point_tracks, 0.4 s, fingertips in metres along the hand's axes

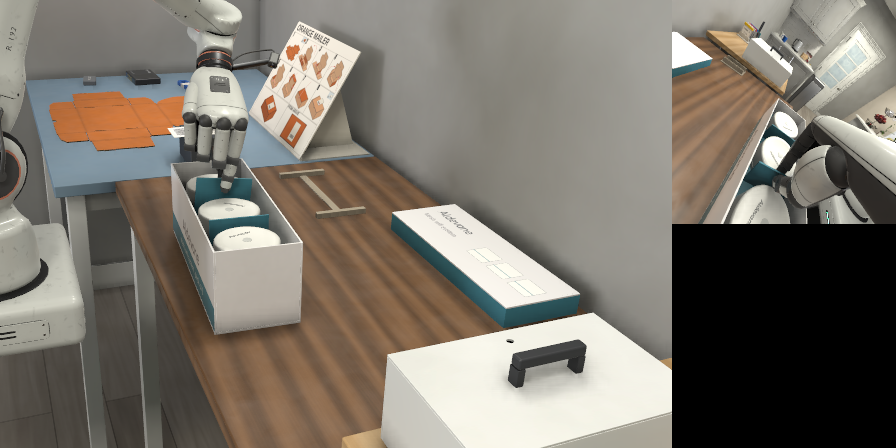R -197 -78 1393, -12 95 30, 24 32 -92, 0, tips 22 55 176, 23 74 178, 9 64 89, -14 61 80, -31 59 72. Base. Camera 655, 5 -91 -41
0: (228.4, 111.9, 1.357)
1: (222.7, 177.6, 1.402)
2: (223.9, 180.6, 1.384)
3 thumb: (0.022, 0.055, 0.176)
4 index: (0.023, 0.074, 0.178)
5 middle: (0.009, 0.064, 0.089)
6 ring: (-0.014, 0.061, 0.080)
7 little: (-0.031, 0.059, 0.072)
base: (0.000, 0.000, 0.000)

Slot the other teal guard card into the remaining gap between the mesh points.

0: (229.2, 112.7, 1.358)
1: (223.5, 178.4, 1.403)
2: (224.7, 181.4, 1.385)
3 thumb: (0.024, 0.069, 0.171)
4 index: (0.026, 0.061, 0.173)
6 ring: (-0.014, 0.060, 0.079)
